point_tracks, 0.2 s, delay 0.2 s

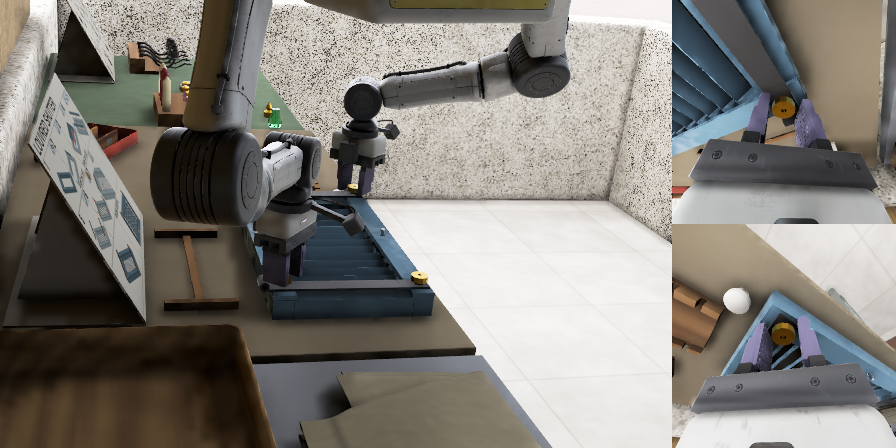R 36 -76 1746, -9 93 36, 85 26 -45, 33. L -78 70 1323, -9 93 36, -44 29 -85, 33. Base. Camera 1412, 9 -93 -36
0: (359.7, 124.7, 1.702)
1: (341.8, 180.8, 1.758)
2: (365.3, 187.4, 1.733)
10: (287.7, 193.9, 1.280)
11: (273.3, 276.2, 1.300)
12: (290.8, 264.2, 1.346)
base: (0.000, 0.000, 0.000)

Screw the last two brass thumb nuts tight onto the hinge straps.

0: (359.2, 124.0, 1.703)
1: (343.2, 183.6, 1.739)
2: (362.9, 183.5, 1.751)
10: (288.6, 194.3, 1.279)
11: (286.9, 276.1, 1.305)
12: (278.4, 264.8, 1.340)
